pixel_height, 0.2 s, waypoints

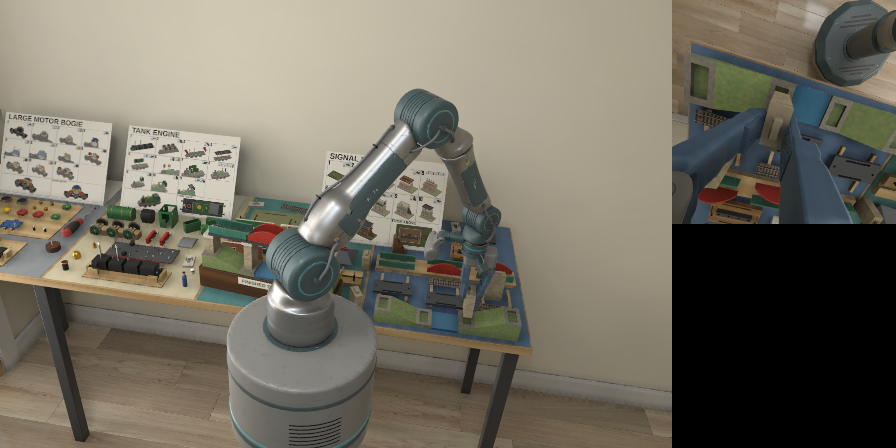R 412 993 1308, 1 100 0, -99 1 16, 23. Base. Camera 1102, 3 52 86, 100 -5 0

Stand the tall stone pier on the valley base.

R465292106500500500477
